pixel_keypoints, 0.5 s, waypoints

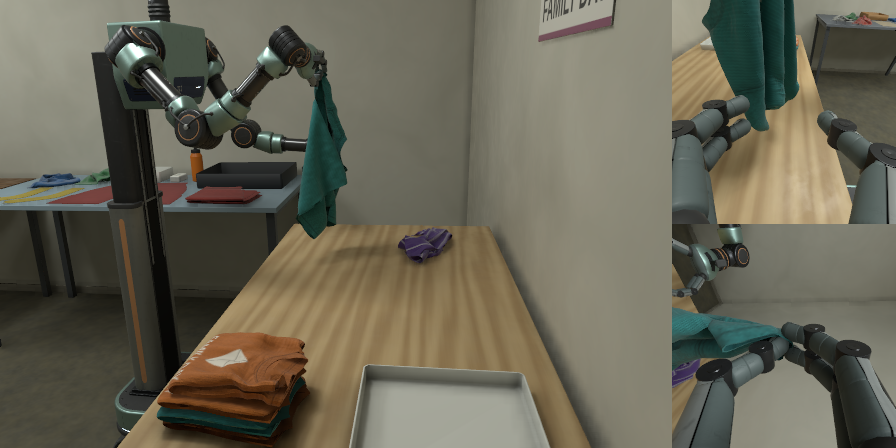R -45 -429 1481, 30 -1 95, 8 -100 -3, 0, tips 0 -4 142, 12 6 145, -12 7 145. L -55 -160 1738, -14 53 -84, -99 -1 15, 61, tips 0 39 146, 12 -38 146, -12 -38 146. Base. Camera 565, -3 -96 -28

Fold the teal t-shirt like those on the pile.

R468254500483278500482267500t500517490i500486493m500484492 L488404500473427499493427500t500500500i500500500m500500500 B500500500
